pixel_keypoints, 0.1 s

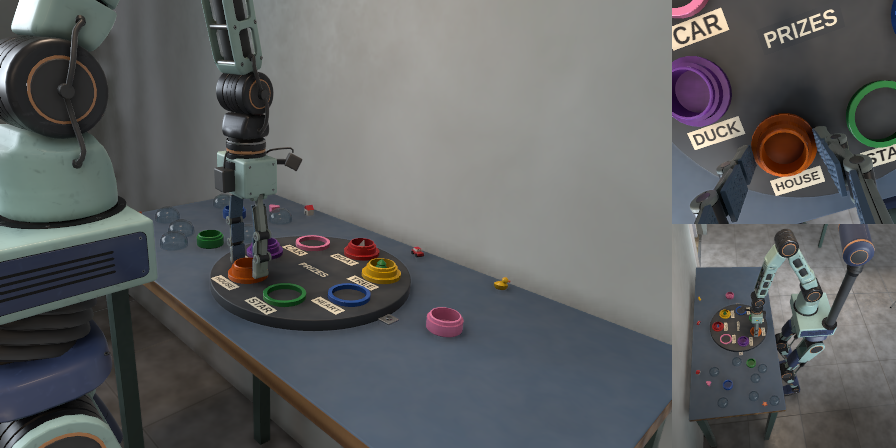R -151 59 912, -3 94 33, 63 28 -73, 64. Base. Camera 412, 4 -94 -33

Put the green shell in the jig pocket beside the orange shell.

R411447499 B500500500
